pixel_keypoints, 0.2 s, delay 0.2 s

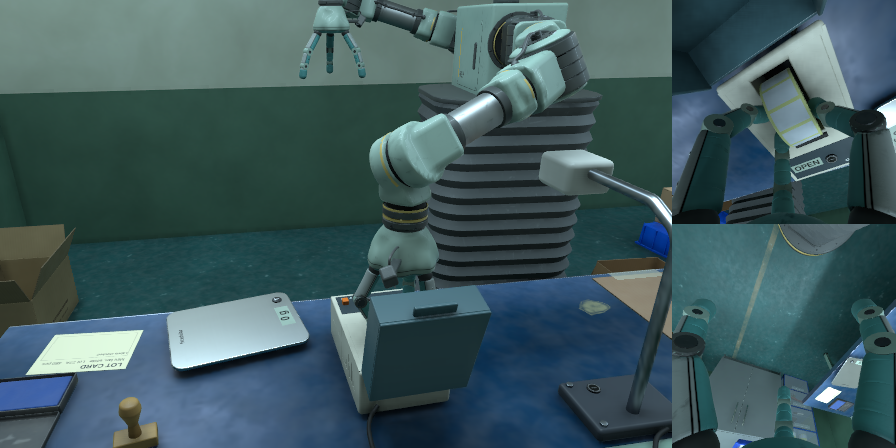R -11 -380 1233, 1 93 38, 7 38 -92, 142, tips 0 -82 147, 71 41 147, -71 41 147. L 92 140 705, 1 94 35, -98 8 -18, 37, tips 0 36 147, 18 -13 146, -18 -13 146. Camera 497, -1 -93 -38

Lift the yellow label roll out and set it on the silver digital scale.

R494194500493267500497276500 L569463464551589468580584464t500489496i498508499m502509499
